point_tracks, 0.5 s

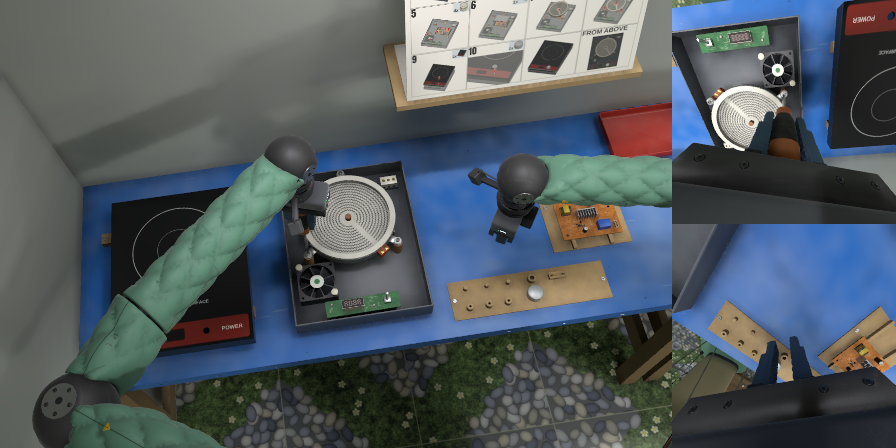R 335 17 1437, 5 46 89, 44 -81 39, 17. L -65 -6 1374, 5 47 88, -98 -14 13, 29. Base. Camera 1415, -5 -46 -89
0: (513.1, 202.4, 1.331)
1: (499.7, 239.4, 1.430)
2: (506.3, 224.2, 1.445)
10: (294.6, 187.9, 1.268)
11: (288.4, 218.2, 1.377)
12: (313.3, 221.9, 1.371)
base: (0.000, 0.000, 0.000)

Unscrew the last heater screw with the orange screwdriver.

0: (513.5, 202.6, 1.330)
1: (500.0, 239.5, 1.429)
2: (506.6, 224.3, 1.444)
10: (295.5, 190.1, 1.273)
11: (296.2, 222.1, 1.379)
12: (306.7, 221.3, 1.379)
